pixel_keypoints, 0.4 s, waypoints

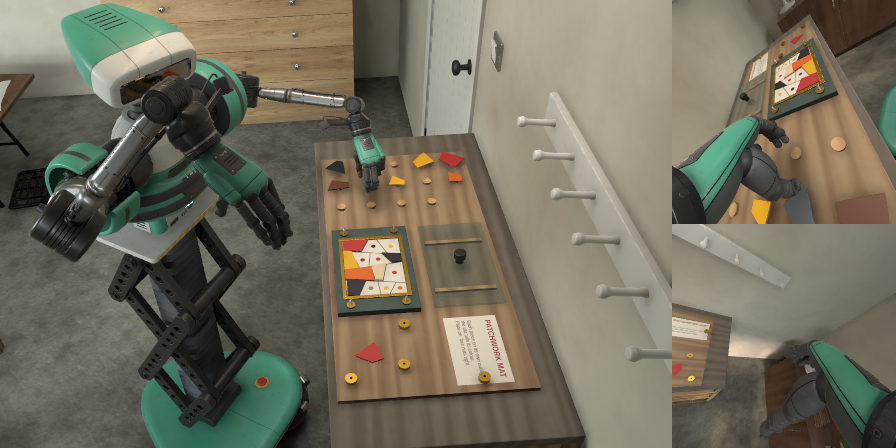R -127 -4 1041, 3 75 66, 88 29 -38, 96, tips 15 -12 123, 21 106 124, 4 106 125, -13 107 122, -28 104 102. L 85 -127 2003, 3 75 66, -38 -60 70, 56, tips 15 -11 125, 24 -82 125, 7 -82 125, -10 -40 66, -21 -39 60. Base. Camera 1319, -4 -75 -66

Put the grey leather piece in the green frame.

R407399500 L531374534524411533538433533t500500500i500500500m500500500r500500499l500500500 B500500500
